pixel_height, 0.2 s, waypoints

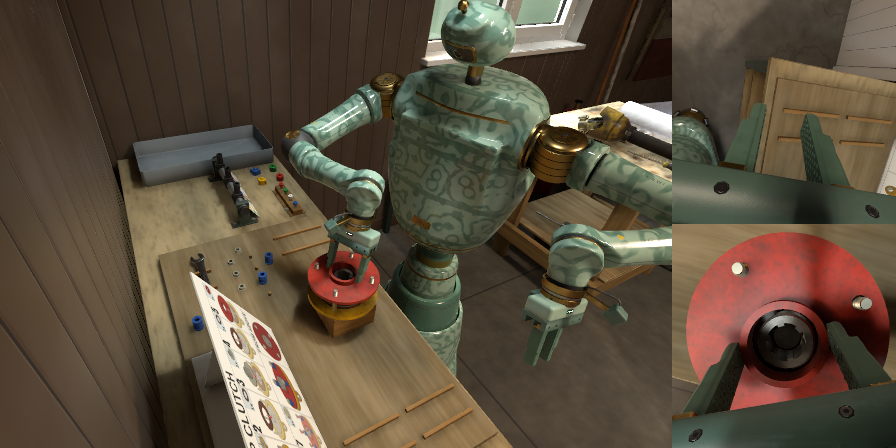R 56 665 686, -16 96 -22, -82 -1 57, 73. L 405 612 427, -10 94 -33, -88 -24 -42, 32. Base. Camera 832, 3 61 79, 100 -5 0

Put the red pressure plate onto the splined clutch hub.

R344269166500500499478 L537353220 B500500500
